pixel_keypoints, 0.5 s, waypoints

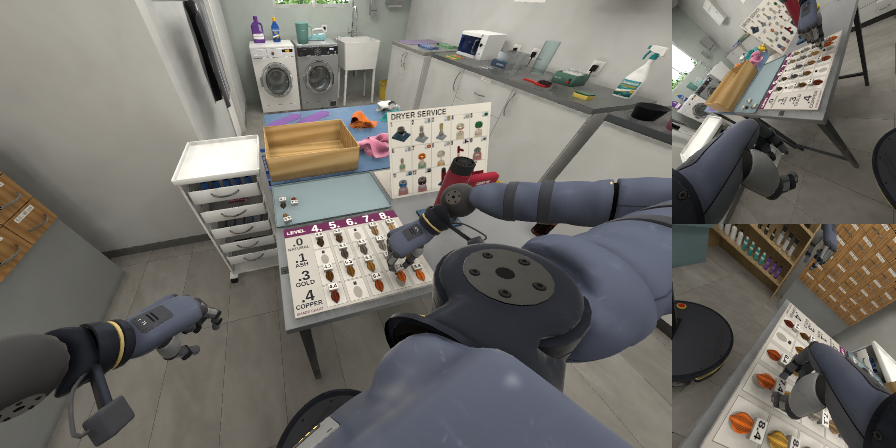R 167 113 596, 0 69 72, -97 18 -18, 10, tips 15 29 124, 15 63 125, 7 45 63, -10 43 56, -22 42 51. L -243 208 414, 2 66 75, -48 66 -57, 18, tips 15 -23 124, 15 -70 125, 6 -44 75, -10 -40 66, -22 -39 59. Base. Head -43 46. Camera 553, 0 -69 -72

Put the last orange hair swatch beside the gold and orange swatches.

R571522510564564506557565509t501512497i502488496m500500500r500499500l501499500 L330633499361679503376654495t500499500i500500500m500501500r500500499l501500501 B500500500 E502500
